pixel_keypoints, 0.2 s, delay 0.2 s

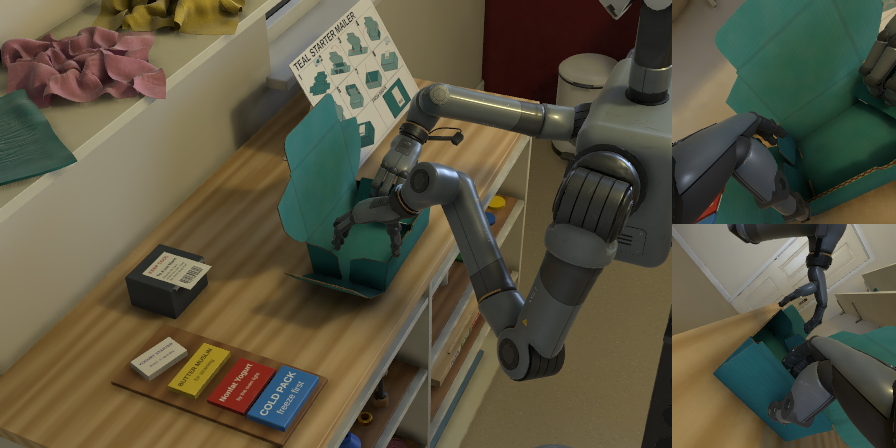R 121 -53 2053, -29 85 45, -38 33 -87, 42, tips 16 18 124, 26 78 125, 6 75 124, -15 71 121. L 65 38 1858, -8 77 63, 94 27 -21, 95, tips 17 9 123, 29 -102 124, 6 -102 124, -17 -102 121. Base. Camera 1248, -5 -80 -60

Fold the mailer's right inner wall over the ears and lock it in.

R572390500558457499550469502t500502500i500498500r500501500 L532443494538530491509501498t500481501i498518501m500520500r502519500 B500500500
